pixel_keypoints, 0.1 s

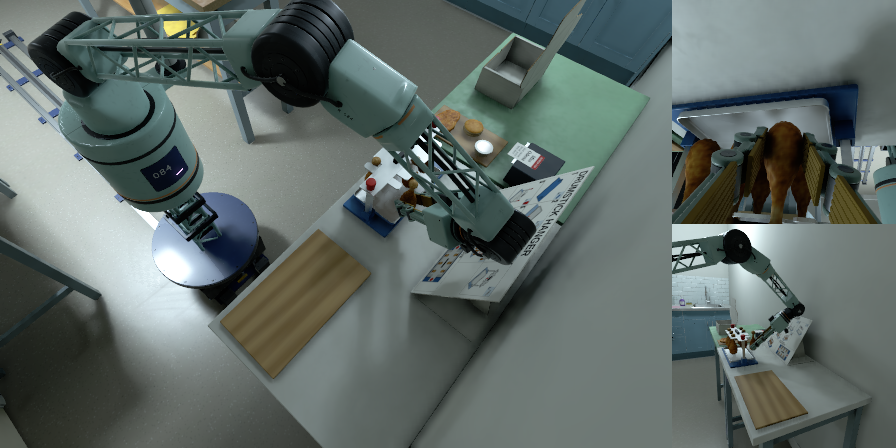R 199 -57 1006, -33 -23 92, -89 41 -22, 42. Base. Camera 956, -1 -47 -88

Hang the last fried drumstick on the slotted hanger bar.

R595478503578459502562471504 B500500500
